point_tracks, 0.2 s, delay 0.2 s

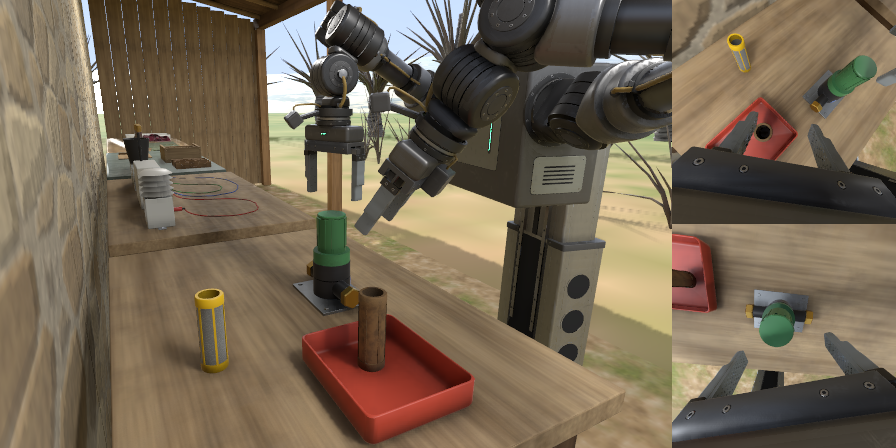R -5 -66 829, -1 96 27, -73 -19 66, 107. L 59 -10 603, -49 72 50, 50 -24 83, 70. Base. Camera 373, 0 -96 -27
0: (332.6, 124.8, 0.798)
1: (357.5, 193.6, 0.787)
2: (309.5, 184.6, 0.872)
10: (428.1, 147.0, 0.544)
11: (389.8, 209.4, 0.641)
12: (362.5, 223.9, 0.566)
base: (0.000, 0.000, 0.000)

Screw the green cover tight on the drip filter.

0: (334.8, 110.6, 0.827)
1: (361.6, 176.2, 0.821)
2: (310.0, 169.8, 0.898)
10: (427.7, 146.7, 0.544)
11: (389.5, 209.2, 0.641)
12: (362.2, 223.6, 0.566)
